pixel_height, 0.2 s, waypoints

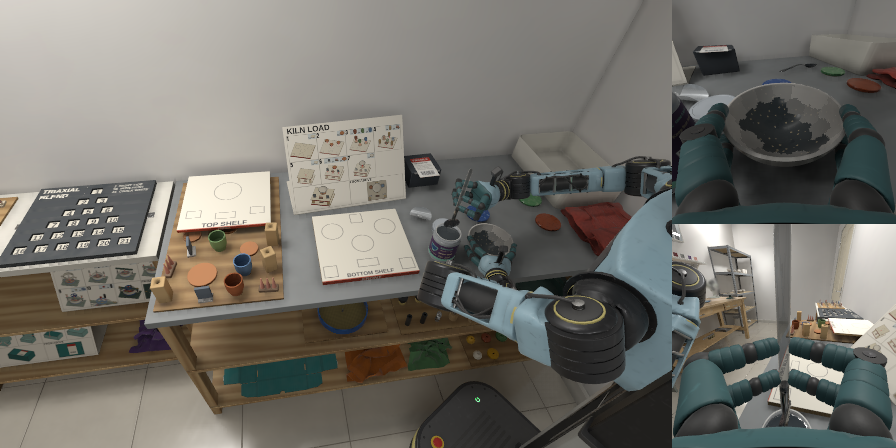R 346 689 762, -93 -1 -36, -36 0 93, 5, tips 19 -10 108, 19 10 108, -19 10 108, -19 -10 108. L 499 867 752, 22 21 95, 97 0 -22, 112, tips 18 66 131, 19 -66 131, -19 -66 131, -19 66 131. Base. Camera 918, 1 72 70, 100 -2 0

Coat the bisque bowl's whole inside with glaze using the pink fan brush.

R471199236500511500495t500505496i500491493m500491494r500508494 L489247049499500500500t499500500i500500500m500499500r500501500
